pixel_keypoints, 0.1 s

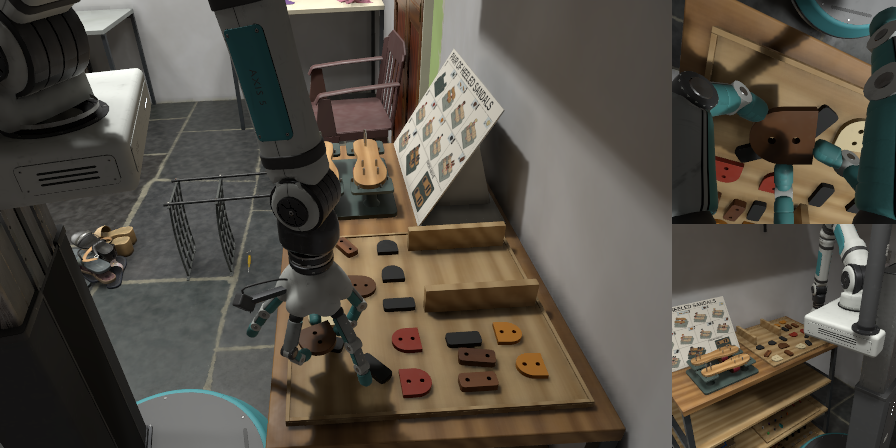R -27 174 759, 4 83 56, 49 -51 71, 52, tips 0 -35 136, 97 -32 141, 20 27 134, -20 27 134, -94 -31 143. Base. Camera 1442, -4 -83 -56

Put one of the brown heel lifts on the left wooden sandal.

R475526549475637550485600540t500504498i500500500m498498499r502497498l500500500 B500500500
